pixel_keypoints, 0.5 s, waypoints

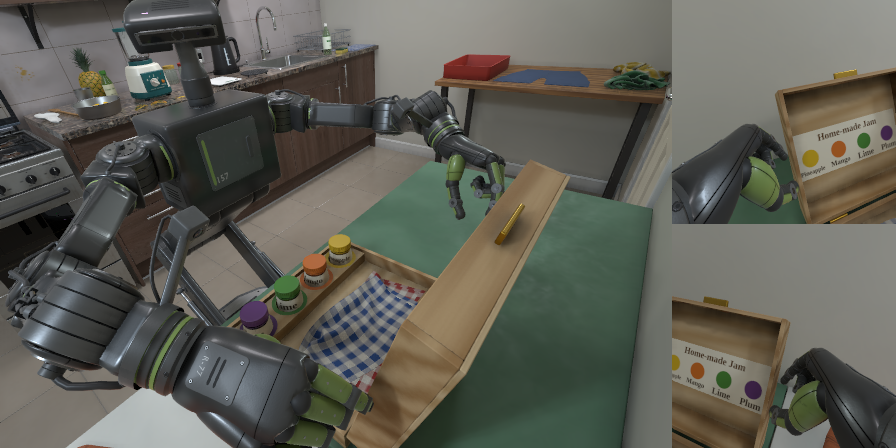R 5 156 315, 64 49 59, 68 -2 -73, 20, tips 15 22 124, 15 71 126, 7 44 74, -10 40 66, -21 39 59. L 227 -22 557, -3 100 -6, -69 2 72, 20, tips 15 -23 124, 15 -71 126, 6 -44 74, -10 -40 66, -21 -39 59. Base. Camera 505, -8 -82 -56

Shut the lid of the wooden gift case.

R416719422511757435541780440t500500500i499500500m500500500r500500500l500500499 L666367445652482445679479442t500500500i500500500m500500500r500500500l500500500 B500500500
